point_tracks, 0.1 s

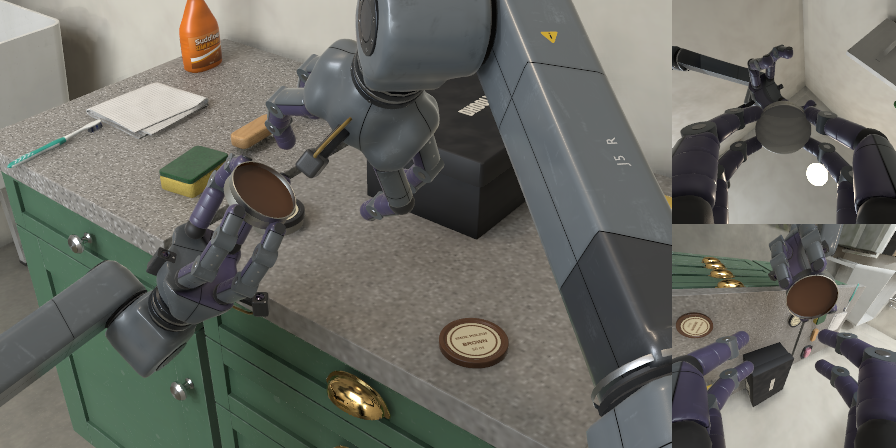R 7 -65 842, -18 28 94, -76 -64 4, 86, tips 22 -53 175, 22 53 176, -22 52 175, -22 -52 175. L -80 -24 872, 53 -59 -61, 2 -71 70, 50, tips 23 34 175, 22 -36 175, -22 -36 175, -22 34 176. Camera 658, -4 -84 -54
0: (369.9, 105.2, 0.729)
1: (384.4, 191.3, 0.840)
2: (300.5, 120.9, 0.844)
3: (0.022, -0.053, 0.175)
4: (0.022, 0.053, 0.176)
5: (-0.022, 0.052, 0.175)
6: (-0.022, -0.052, 0.175)
10: (203.1, 266.5, 0.945)
11: (258.2, 176.0, 0.897)
12: (252.1, 224.4, 0.847)
13: (0.023, 0.034, 0.175)
14: (0.022, -0.036, 0.175)
15: (-0.022, -0.036, 0.175)
16: (-0.022, 0.034, 0.176)

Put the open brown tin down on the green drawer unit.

0: (332.9, 113.4, 0.731)
1: (348.7, 191.8, 0.846)
2: (268.1, 119.8, 0.846)
3: (0.022, -0.052, 0.175)
10: (203.1, 266.4, 0.945)
11: (257.8, 180.8, 0.892)
12: (253.0, 218.7, 0.853)
13: (0.022, 0.006, 0.165)
14: (0.022, 0.007, 0.158)
15: (-0.021, 0.006, 0.159)
16: (-0.022, -0.007, 0.159)
